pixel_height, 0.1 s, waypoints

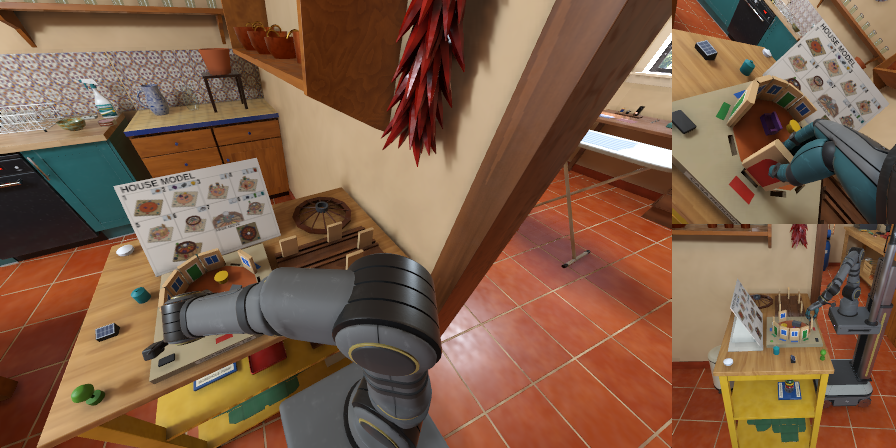R -293 520 259, -2 100 2, -48 -3 88, 7, tips 12 32 105, 18 52 106, 4 51 106. Base. Camera 613, 0 65 76, 100 0 0

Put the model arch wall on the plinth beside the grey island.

R214319083500500499493t500513495i500494498m500493497 B500500500
